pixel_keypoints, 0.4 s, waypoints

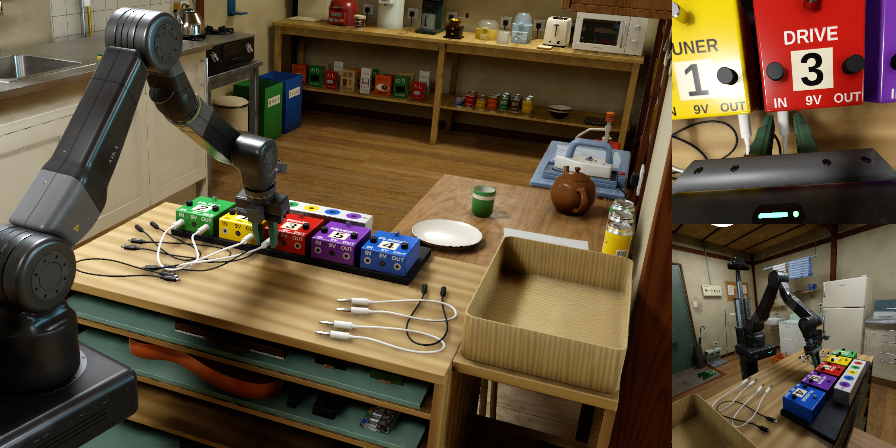R -156 37 1705, 5 81 58, 93 18 -32, 25. Base. Camera 720, 5 -93 -37

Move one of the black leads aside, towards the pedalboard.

R431436482426502482444506483 B500500500
